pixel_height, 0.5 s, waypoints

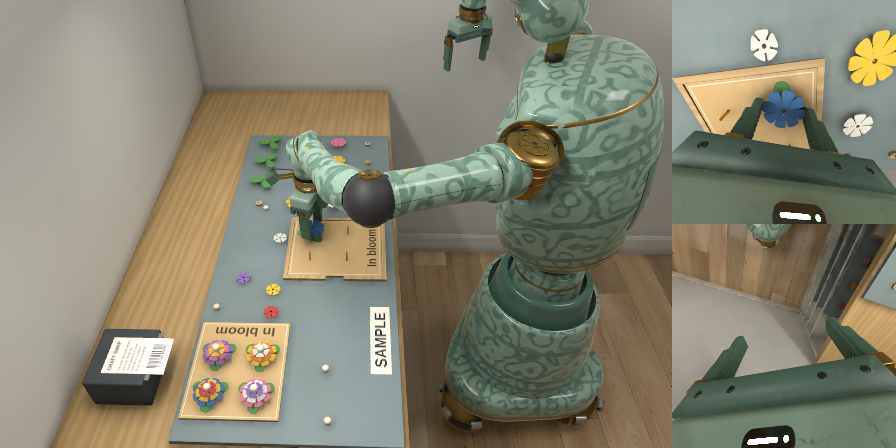R 342 710 1410, 1 100 0, -89 1 -46, 110. L -79 878 932, -1 100 -2, 38 2 92, 57. Base. Camera 924, -2 68 73, 100 2 0

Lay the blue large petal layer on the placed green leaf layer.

R464060214 L311227036502500499496 B500500500
